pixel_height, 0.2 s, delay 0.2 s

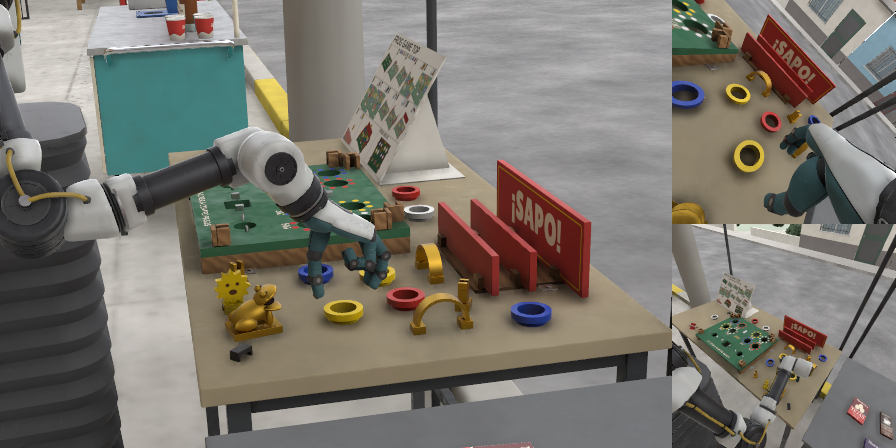R -9 525 1326, 0 100 0, 90 0 43, 66, tips 15 6 124, 24 87 125, 6 88 125, -10 40 66, -21 39 59. Base. Camera 600, -1 31 95, 100 4 0

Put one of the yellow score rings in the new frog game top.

R341269077500500500501t500500500i500500500m500500500r500500500l500500500
